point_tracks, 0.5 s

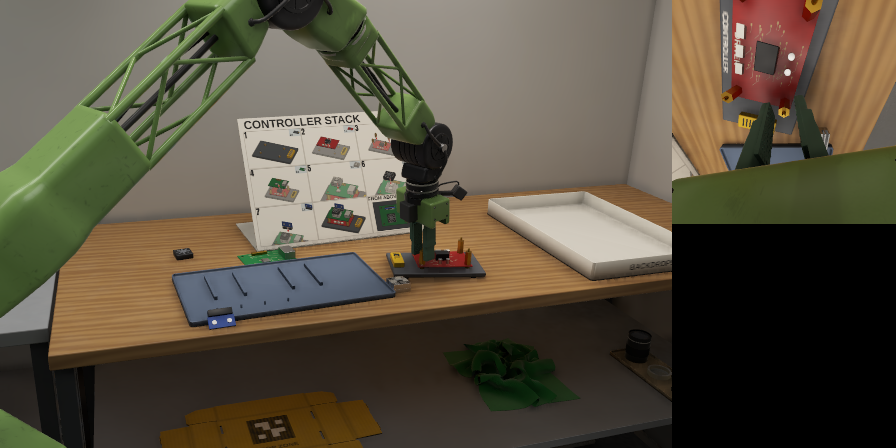R 176 67 1455, 6 91 40, 54 31 -78, 27. Base. Camera 1402, 2 -94 -33
0: (421.4, 201.3, 1.407)
1: (414.6, 252.0, 1.474)
2: (429.3, 260.2, 1.437)
base: (0.000, 0.000, 0.000)

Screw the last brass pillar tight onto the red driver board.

0: (425.5, 186.7, 1.405)
1: (414.9, 240.2, 1.464)
2: (429.6, 247.6, 1.427)
